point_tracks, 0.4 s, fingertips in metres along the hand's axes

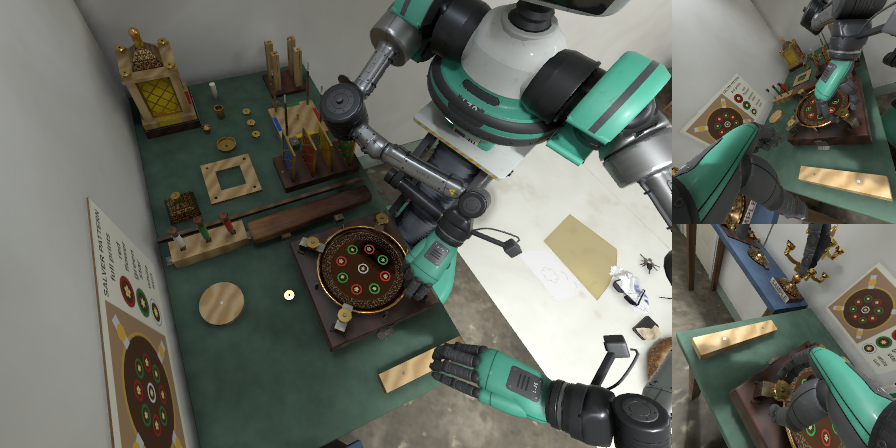R 187 131 756, -7 48 87, -64 65 -41, 37, tips 15 20 124, 24 73 126, 6 72 125, -10 40 65, -22 40 59. L 220 244 570, -23 41 88, 83 56 -4, 92, tips 15 7 124, 21 -100 126, 4 -101 125, -12 -101 122, -27 -100 105. Base. Camera 805, 8 -50 -86
0: (437.9, 261.3, 0.651)
1: (426.7, 273.2, 0.767)
2: (412.6, 291.9, 0.744)
3 thumb: (0.015, 0.020, 0.124)
4 index: (0.024, 0.073, 0.126)
5 middle: (0.006, 0.072, 0.125)
6 ring: (-0.010, 0.040, 0.065)
7 little: (-0.022, 0.040, 0.059)
10: (518.1, 367.3, 0.464)
11: (495.9, 389.5, 0.568)
12: (439.2, 350.3, 0.573)
13 thumb: (0.015, 0.007, 0.124)
14 index: (0.021, -0.100, 0.126)
15 middle: (0.004, -0.101, 0.125)
16 ring: (-0.012, -0.101, 0.122)
17 little: (-0.027, -0.100, 0.105)
base: (0.000, 0.000, 0.000)

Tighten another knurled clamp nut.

0: (436.4, 258.8, 0.653)
1: (418.7, 268.3, 0.772)
2: (418.6, 292.6, 0.744)
4 index: (0.024, 0.073, 0.125)
6 ring: (-0.010, 0.040, 0.066)
7 little: (-0.021, 0.039, 0.059)
10: (517.2, 366.8, 0.464)
11: (495.3, 389.2, 0.567)
12: (438.6, 350.0, 0.572)
13 thumb: (0.015, 0.006, 0.124)
16 ring: (-0.012, -0.101, 0.121)
